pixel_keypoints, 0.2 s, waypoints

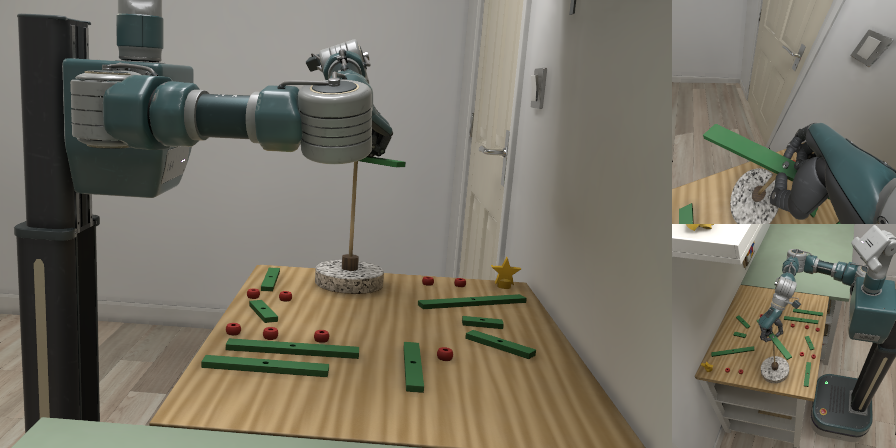R 40 -123 1343, -22 89 40, 76 -9 64, 11, tips 17 28 106, 18 63 108, 6 44 67, -10 42 60, -22 41 54. Base. Camera 409, 5 -98 -21

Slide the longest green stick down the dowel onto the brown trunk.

R534323501514411502524410499t500501499i501496498m500500500r500500500l500500500 B500500500
